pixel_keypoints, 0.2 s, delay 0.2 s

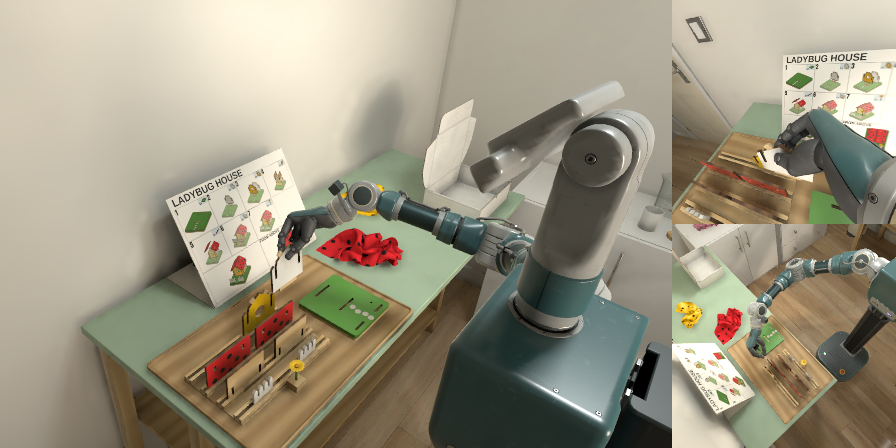R -114 65 1161, -47 88 -10, -80 -37 47, 1, tips 15 38 124, 23 55 125, 6 54 125, -10 42 56, -22 41 51. Base. Camera 903, 7 -84 -54

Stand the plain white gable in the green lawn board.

R498478566478544569474540566t502517494i498492497m500491495r499500500l500500500 B500500500
